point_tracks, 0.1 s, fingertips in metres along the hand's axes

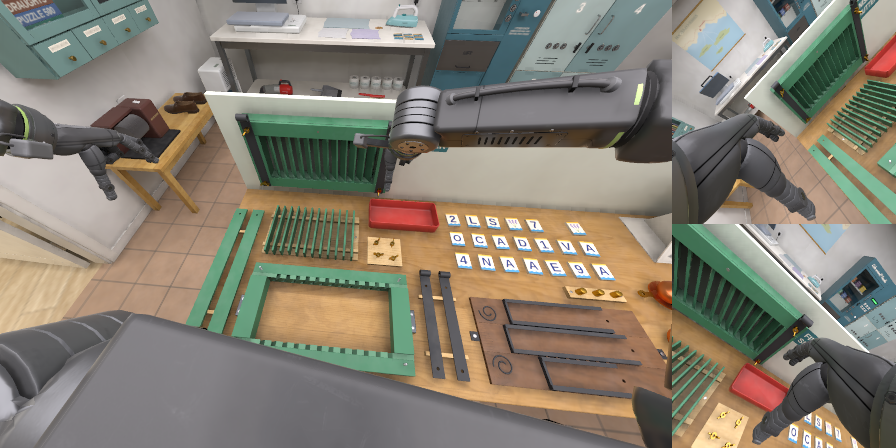R 123 -120 513, 0 58 82, 22 -80 56, 81, tips 13 -11 103, 20 89 104, 5 90 105, -8 34 56, -18 33 51. L -377 -90 413, 1 58 82, -23 80 -56, 81, tips 13 11 103, 20 -89 104, 5 -90 105, -9 -34 56, -18 -33 51. Base. Camera 689, 0 -57 -82
0: (401.2, 120.8, 0.415)
1: (386.5, 186.0, 0.484)
2: (390.4, 156.7, 0.541)
3 thumb: (0.013, -0.011, 0.103)
4 index: (0.020, 0.089, 0.104)
5 middle: (0.005, 0.090, 0.105)
6 ring: (-0.008, 0.034, 0.056)
7 little: (-0.018, 0.033, 0.051)
10: (66.7, 109.8, 0.316)
11: (109.4, 193.9, 0.385)
12: (149.9, 157.0, 0.442)
13 thumb: (0.013, 0.011, 0.103)
14 index: (0.020, -0.089, 0.104)
15 middle: (0.005, -0.090, 0.105)
16 ring: (-0.009, -0.034, 0.056)
17 little: (-0.018, -0.033, 0.051)
base: (0.000, 0.000, 0.000)

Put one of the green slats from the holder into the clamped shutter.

0: (401.2, 120.8, 0.415)
1: (386.5, 186.0, 0.485)
2: (390.3, 156.6, 0.541)
3 thumb: (0.013, -0.010, 0.103)
10: (78.9, 118.6, 0.332)
11: (119.8, 198.1, 0.401)
12: (158.3, 162.0, 0.457)
13 thumb: (0.013, 0.010, 0.103)
14 index: (0.019, -0.089, 0.104)
16 ring: (-0.009, -0.034, 0.055)
